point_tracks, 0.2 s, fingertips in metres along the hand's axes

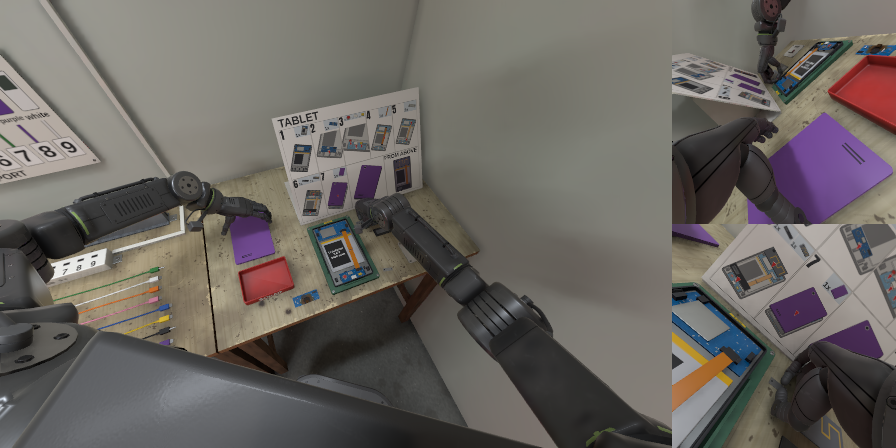R 78 -7 793, -2 54 84, -36 -79 50, 0, tips 14 30 91, 15 48 92, 5 38 52, -8 35 48, -18 35 43. L -247 10 732, 1 60 80, -93 29 -21, 81, tips 12 24 96, 18 -102 96, 3 -103 97, -10 -103 94, -24 -99 77. Base. Head 13 54. Camera 640, 0 -58 -82
0: (365.4, 196.0, 0.691)
1: (362.2, 223.4, 0.787)
2: (359.5, 218.2, 0.798)
3 thumb: (0.014, 0.030, 0.091)
4 index: (0.015, 0.048, 0.092)
5 middle: (0.005, 0.038, 0.052)
6 ring: (-0.008, 0.035, 0.048)
7 little: (-0.018, 0.035, 0.043)
10: (233.1, 197.6, 0.636)
11: (228.5, 231.9, 0.721)
12: (264.6, 221.4, 0.742)
13 thumb: (0.012, 0.024, 0.096)
14 index: (0.018, -0.102, 0.096)
15 middle: (0.003, -0.103, 0.097)
16 ring: (-0.010, -0.103, 0.094)
17 little: (-0.024, -0.099, 0.077)
base: (0.000, 0.000, 0.000)
head: (0.225, 0.950)

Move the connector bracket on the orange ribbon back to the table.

0: (365.5, 196.2, 0.691)
1: (362.6, 224.0, 0.787)
2: (359.3, 217.8, 0.798)
3 thumb: (0.014, 0.028, 0.091)
4 index: (0.015, 0.050, 0.092)
6 ring: (-0.009, 0.035, 0.048)
13 thumb: (0.012, 0.024, 0.095)
17 little: (-0.024, -0.100, 0.076)
